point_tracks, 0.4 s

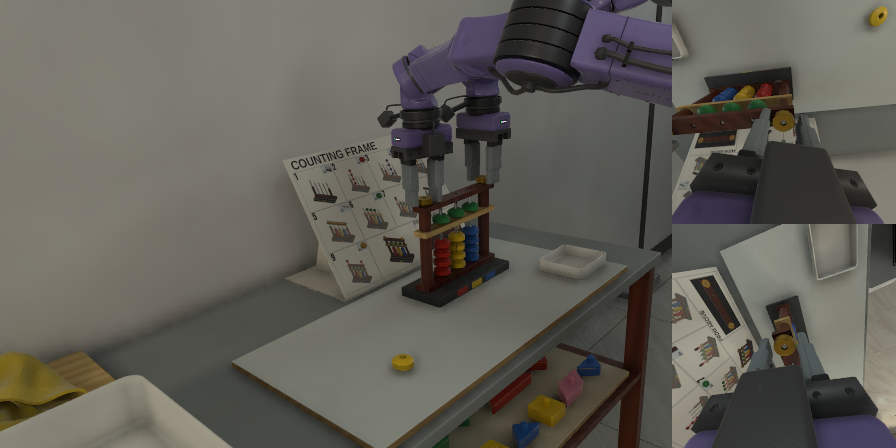R 288 -95 1123, 8 95 30, 59 20 -79, 38. L 154 -48 1006, 8 95 29, -90 20 -40, 39. Base. Camera 466, -8 -95 -29
0: (481.7, 112.8, 1.087)
1: (470.5, 172.7, 1.145)
2: (493.7, 176.5, 1.100)
10: (420.3, 127.1, 0.971)
11: (408.7, 198.5, 0.994)
12: (436.5, 192.6, 1.017)
base: (0.000, 0.000, 0.000)

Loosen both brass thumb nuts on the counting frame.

0: (482.1, 112.8, 1.088)
1: (476.7, 174.7, 1.126)
2: (487.5, 174.4, 1.121)
10: (420.6, 127.2, 0.971)
11: (421.5, 197.1, 0.997)
12: (424.3, 194.2, 1.015)
